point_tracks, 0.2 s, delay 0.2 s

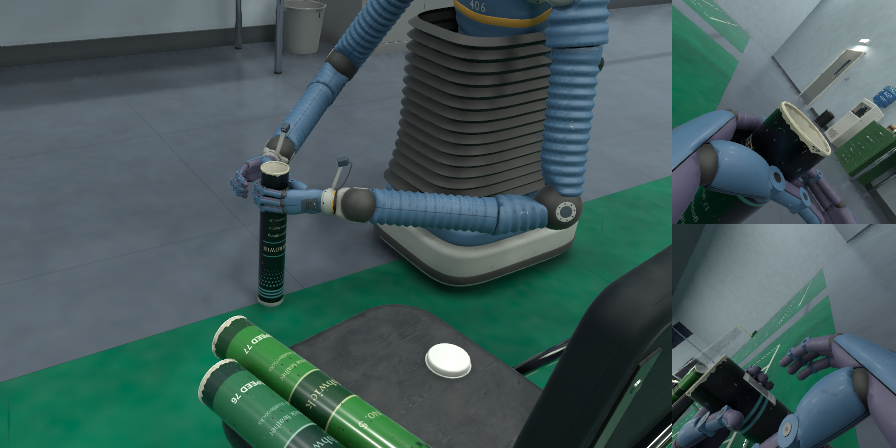R -171 -103 1685, 38 49 -79, -92 14 -36, 108, tips 15 -20 141, 23 103 142, 6 103 142, -11 104 137. L -160 -105 1645, -67 -38 63, 74 -34 58, 68, tips 15 3 143, 23 -81 141, 6 -79 141, -10 -83 137. Camera 1080, 7 -86 -50
0: (254.0, 162.8, 1.779)
1: (291.4, 179.5, 1.708)
2: (243.0, 185.4, 1.661)
3: (0.015, -0.020, 0.141)
4: (0.023, 0.103, 0.142)
5: (0.006, 0.103, 0.142)
6: (-0.011, 0.104, 0.137)
10: (301.4, 198.0, 1.569)
11: (284.2, 175.2, 1.670)
12: (256.1, 186.0, 1.619)
13: (0.015, 0.003, 0.143)
14: (0.023, -0.081, 0.141)
15: (0.006, -0.079, 0.141)
16: (-0.010, -0.083, 0.137)

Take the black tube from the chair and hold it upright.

0: (254.0, 162.7, 1.779)
1: (291.4, 179.4, 1.708)
2: (242.9, 185.4, 1.661)
4: (0.023, 0.104, 0.142)
6: (-0.010, 0.103, 0.137)
10: (301.2, 198.3, 1.570)
11: (284.5, 175.3, 1.672)
12: (255.3, 186.5, 1.619)
13: (0.014, 0.005, 0.143)
14: (0.023, -0.083, 0.141)
15: (0.006, -0.081, 0.141)
16: (-0.010, -0.085, 0.137)
